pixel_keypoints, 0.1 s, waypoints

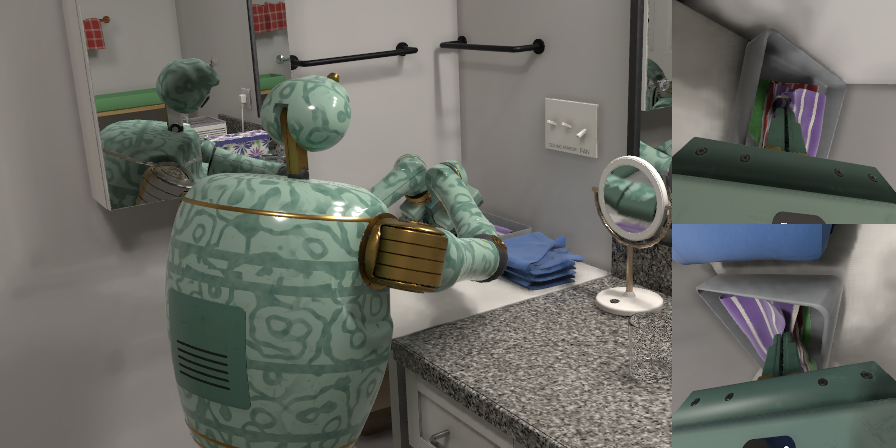R 311 20 1982, 35 55 76, -67 71 -20, 2. L 242 -5 2109, 34 54 77, 67 -71 21, 2. Base. Camera 1508, -7 -96 -28

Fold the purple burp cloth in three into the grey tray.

R617469499631508499627515499 L582456500596493500592499500 B500500500
